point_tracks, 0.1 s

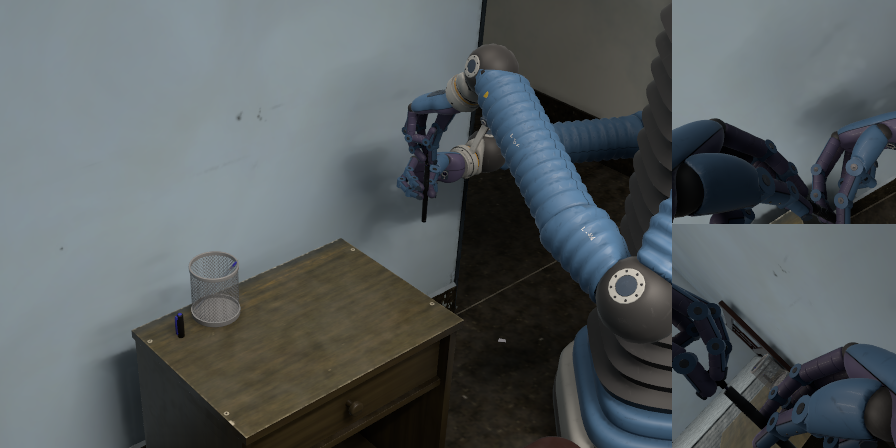R 165 -60 1925, -17 52 -84, -98 -11 13, 6, tips 15 31 145, 24 52 142, 6 52 142, -10 36 58. L 169 -121 1878, -8 82 57, 75 42 -51, 0, tips 17 -39 144, 23 -54 142, 6 -54 142, -8 -32 71. Camera 1560, 2 -84 -54
0: (432.0, 159.2, 2.026)
1: (432.7, 190.7, 1.923)
2: (418.6, 189.2, 1.927)
3: (0.015, 0.031, 0.145)
4: (0.024, 0.052, 0.142)
5: (0.006, 0.052, 0.142)
6: (-0.010, 0.036, 0.058)
10: (439.3, 95.2, 1.809)
11: (434.8, 157.3, 1.873)
12: (425.9, 152.9, 1.883)
13: (0.017, -0.039, 0.144)
14: (0.023, -0.054, 0.142)
15: (0.006, -0.054, 0.142)
16: (-0.008, -0.032, 0.071)

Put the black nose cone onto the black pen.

0: (432.0, 159.2, 2.026)
1: (431.1, 190.6, 1.924)
2: (420.2, 189.4, 1.926)
3: (0.016, 0.047, 0.143)
4: (0.022, 0.043, 0.139)
5: (0.005, 0.043, 0.137)
10: (439.2, 95.9, 1.810)
11: (434.7, 158.0, 1.874)
12: (425.8, 153.6, 1.884)
13: (0.017, -0.041, 0.144)
14: (0.024, -0.054, 0.142)
